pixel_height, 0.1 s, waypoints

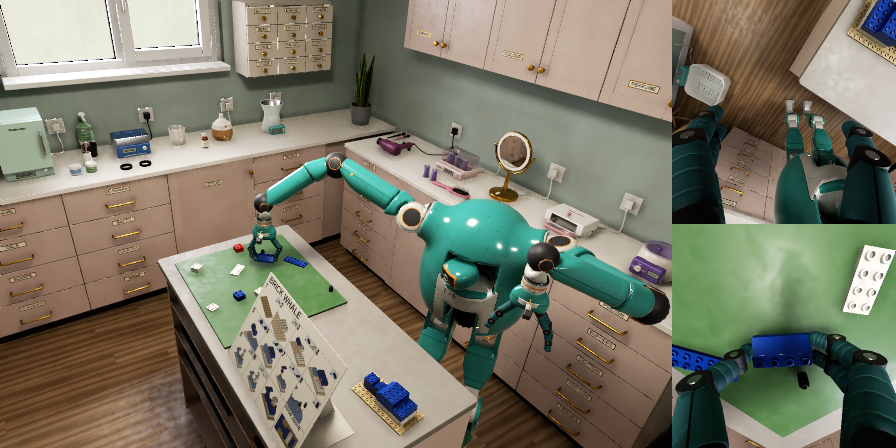R -222 1061 1551, 0 100 0, -99 0 11, 57, tips 0 -40 145, 12 34 146, -12 35 146. L 512 840 929, 0 100 0, -89 0 46, 126, tips 0 75 145, 12 -74 147, -12 -74 147. Base. Camera 1105, 3 50 86, 100 -5 0

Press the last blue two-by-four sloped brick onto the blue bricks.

R275262072500489500485t500526495i500479495m500479495 L518332266 B500500500
